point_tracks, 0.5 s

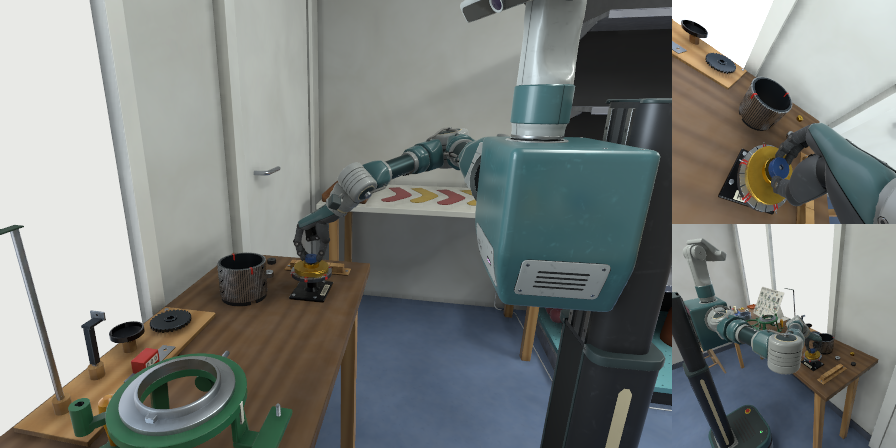R -61 79 998, -4 95 30, -94 -13 31, 22, tips 15 29 124, 24 66 126, 6 65 125, -9 40 60, -21 40 55. Base. Camera 469, 0 -96 -29
0: (311.8, 208.4, 0.961)
1: (318.6, 255.6, 0.991)
2: (303.3, 252.9, 1.004)
3: (0.015, 0.029, 0.124)
4: (0.024, 0.066, 0.126)
5: (0.006, 0.065, 0.125)
6: (-0.009, 0.040, 0.060)
7: (-0.021, 0.040, 0.055)
base: (0.000, 0.000, 0.000)

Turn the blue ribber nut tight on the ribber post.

0: (309.6, 208.8, 0.958)
1: (310.9, 256.3, 0.986)
2: (310.0, 252.1, 1.011)
3: (0.018, 0.054, 0.115)
4: (0.022, 0.052, 0.121)
5: (0.005, 0.054, 0.120)
6: (-0.010, 0.041, 0.056)
7: (-0.021, 0.041, 0.052)
